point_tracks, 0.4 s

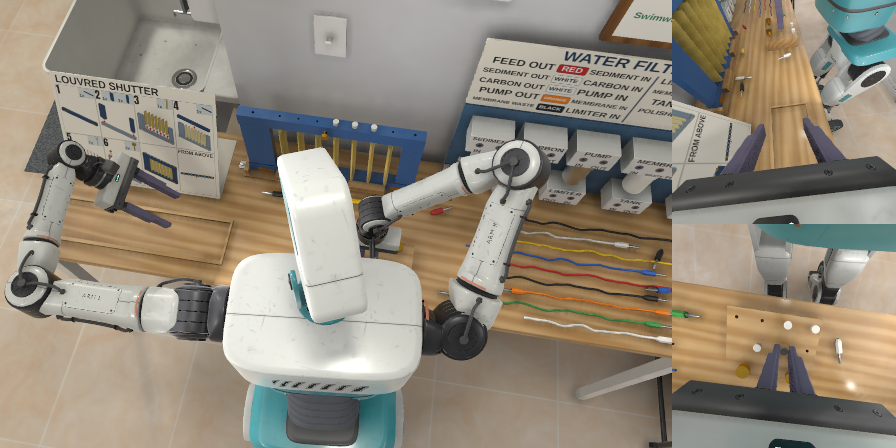R 76 88 1344, -1 42 91, -99 -15 6, 15. L -406 -37 1332, 65 41 64, -15 90 -42, 70. Base. Camera 2106, 0 -42 -91
0: (368.9, 239.8, 1.235)
1: (372.9, 260.1, 1.343)
2: (358.8, 257.9, 1.345)
10: (124.1, 185.7, 1.255)
11: (163.2, 224.5, 1.313)
12: (173.5, 191.9, 1.350)
base: (0.000, 0.000, 0.000)

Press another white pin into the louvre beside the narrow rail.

0: (369.3, 237.2, 1.222)
1: (370.3, 257.4, 1.330)
2: (362.1, 256.1, 1.331)
